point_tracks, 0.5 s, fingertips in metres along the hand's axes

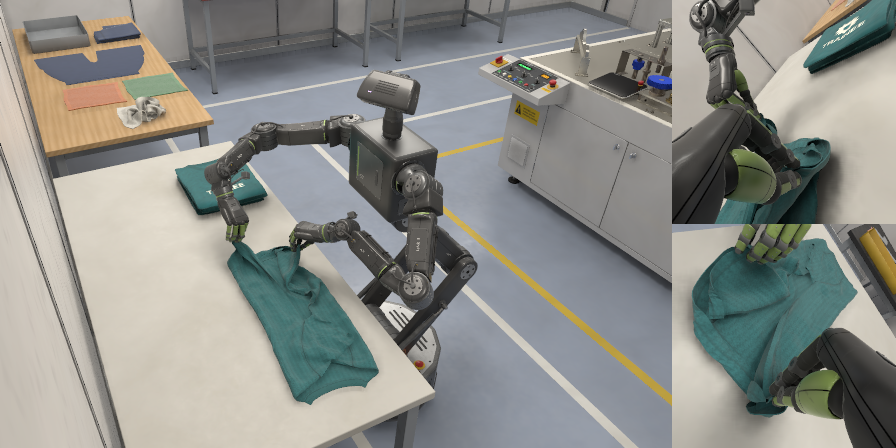R -327 42 1955, -13 84 53, 68 46 -57, 0, tips 12 44 125, 20 50 125, 5 53 126, -13 47 122, -28 49 109. L -122 70 1944, -41 62 67, 80 59 -6, 0, tips 16 -36 126, 22 -50 126, 4 -52 126, -13 -47 122, -27 -49 109. Base. Camera 1274, 2 -81 -58
0: (238.2, 205.0, 1.891)
1: (235.1, 234.3, 1.961)
2: (238.6, 237.2, 1.949)
3 thumb: (0.012, 0.044, 0.125)
4 index: (0.020, 0.050, 0.125)
5 middle: (0.005, 0.053, 0.126)
6 ring: (-0.013, 0.047, 0.122)
7 little: (-0.028, 0.049, 0.109)
10: (311.8, 221.5, 1.864)
11: (300.5, 245.8, 1.944)
12: (295.6, 242.2, 1.945)
13 thumb: (0.016, -0.036, 0.126)
14 index: (0.022, -0.050, 0.126)
15 middle: (0.004, -0.052, 0.126)
16 ring: (-0.013, -0.047, 0.122)
17 little: (-0.027, -0.049, 0.109)
base: (0.000, 0.000, 0.000)

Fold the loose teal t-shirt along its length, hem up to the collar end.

0: (233.5, 200.6, 1.852)
1: (226.9, 231.2, 1.915)
2: (230.4, 234.2, 1.904)
3 thumb: (0.017, 0.070, 0.115)
4 index: (0.019, 0.037, 0.120)
5 middle: (0.005, 0.045, 0.122)
10: (308.9, 202.9, 1.865)
11: (302.2, 229.9, 1.945)
12: (297.5, 226.5, 1.949)
13 thumb: (0.017, -0.059, 0.117)
14 index: (0.020, -0.038, 0.121)
15 middle: (0.004, -0.044, 0.123)
17 little: (-0.027, -0.050, 0.109)
